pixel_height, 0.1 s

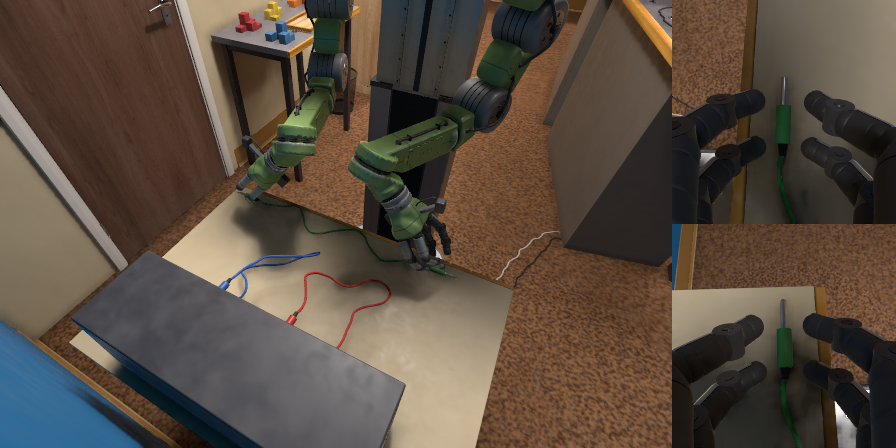R -229 615 712, -56 77 31, 48 0 88, 25, tips 18 -21 146, 18 21 147, -18 21 147, -18 -21 147. L 205 614 476, 56 77 -31, -48 0 -88, 25, tips 18 21 147, 18 -20 147, -18 -20 147, -18 21 147. Base. Camera 662, -1 73 68, 100 2 0

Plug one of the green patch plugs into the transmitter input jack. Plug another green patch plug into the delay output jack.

R252191031500500500494t500503500i500496500m500496500r500504500 L433261032500501501492t500495500i500504500m500504500r500496500 B500500500
